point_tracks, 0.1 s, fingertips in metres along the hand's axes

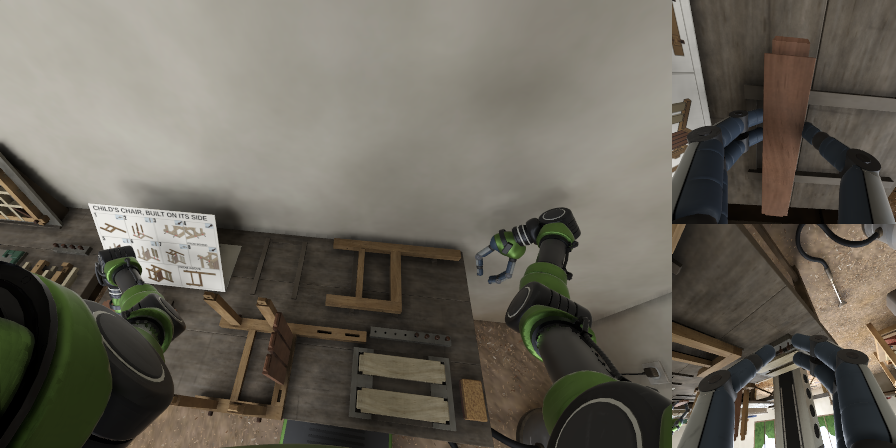R 468 157 872, -29 84 46, 76 49 -42, 18, tips 0 -18 146, 12 17 146, -12 17 146. L -611 285 922, 0 57 82, -11 82 -56, 35, tips 0 25 144, 12 -27 146, -12 -27 146. Base. Head 8 55. Camera 1770, 0 -57 -82
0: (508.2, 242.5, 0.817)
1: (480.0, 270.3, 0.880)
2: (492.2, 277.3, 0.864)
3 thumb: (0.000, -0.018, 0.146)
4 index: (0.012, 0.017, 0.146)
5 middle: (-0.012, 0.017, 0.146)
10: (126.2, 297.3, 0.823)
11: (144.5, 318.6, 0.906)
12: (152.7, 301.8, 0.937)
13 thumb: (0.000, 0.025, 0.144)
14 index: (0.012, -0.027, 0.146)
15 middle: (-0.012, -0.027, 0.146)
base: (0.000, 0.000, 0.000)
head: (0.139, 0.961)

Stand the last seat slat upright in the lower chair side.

5 middle: (-0.012, 0.016, 0.146)
10: (126.2, 297.3, 0.823)
11: (145.6, 316.2, 0.911)
12: (151.6, 303.9, 0.934)
13 thumb: (0.000, -0.004, 0.132)
14 index: (0.012, -0.001, 0.138)
15 middle: (-0.012, -0.002, 0.137)
base: (-0.016, -0.006, 0.000)
